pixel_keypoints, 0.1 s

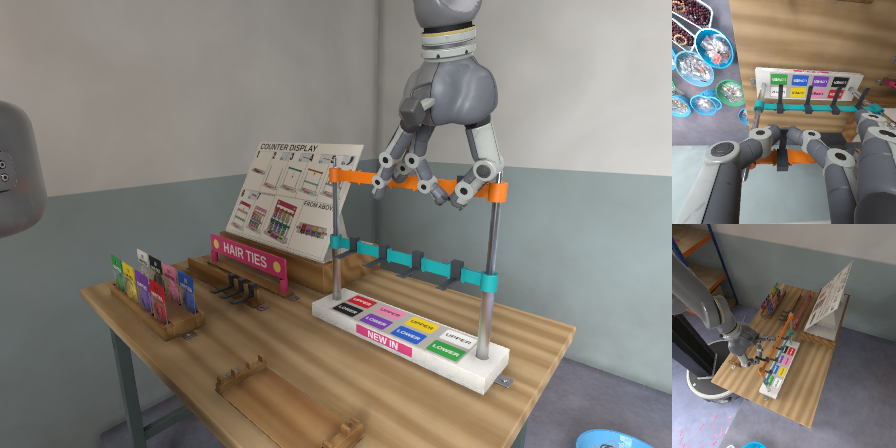R 157 -45 524, 16 85 50, -75 -23 63, 5, tips 0 -16 175, 30 100 175, 0 13 178, -30 102 174. Base. Camera 375, -1 -97 -25

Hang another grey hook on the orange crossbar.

R610321500618452503605448497t500500499i500500500m500500500r500502499 B500500500
